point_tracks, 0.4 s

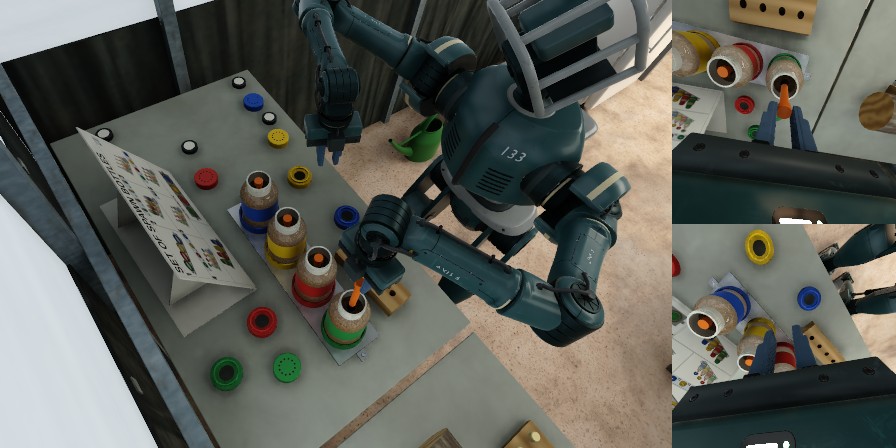R -18 -144 971, -12 51 85, 97 -12 20, 23. L 46 104 798, -12 52 85, 59 72 -36, 19. Base. Camera 996, 12 -52 -85
0: (333.0, 119.5, 0.868)
1: (317.4, 158.8, 0.967)
2: (336.4, 157.0, 0.975)
10: (372.7, 249.4, 0.696)
11: (366.7, 288.3, 0.791)
12: (353.6, 271.9, 0.805)
base: (0.000, 0.000, 0.000)

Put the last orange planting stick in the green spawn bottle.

0: (333.0, 119.4, 0.868)
1: (317.4, 158.8, 0.967)
2: (336.3, 157.0, 0.975)
10: (365.4, 267.4, 0.753)
11: (360.1, 301.1, 0.848)
12: (348.9, 286.8, 0.861)
